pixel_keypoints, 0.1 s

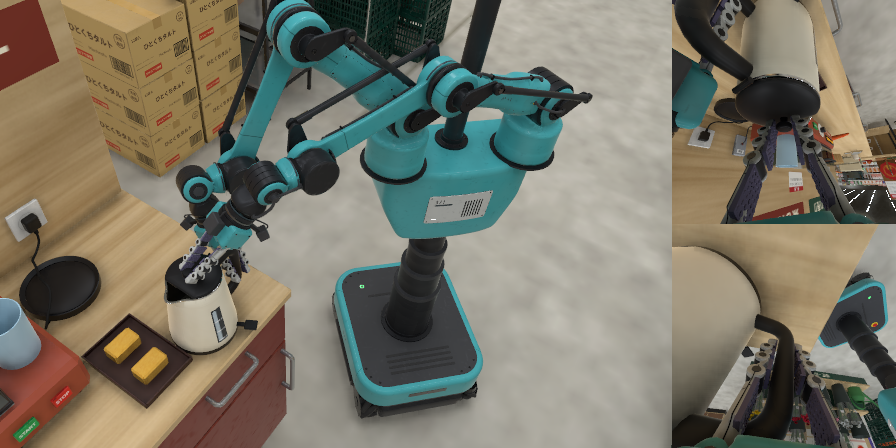R -232 110 1300, 26 76 60, 55 -62 56, 22. L -297 93 1121, -64 67 38, 49 74 -47, 22. Camera 1987, 6 -67 -74

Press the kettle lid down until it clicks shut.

R384510501400571505405564495 L388509500361582497351550503
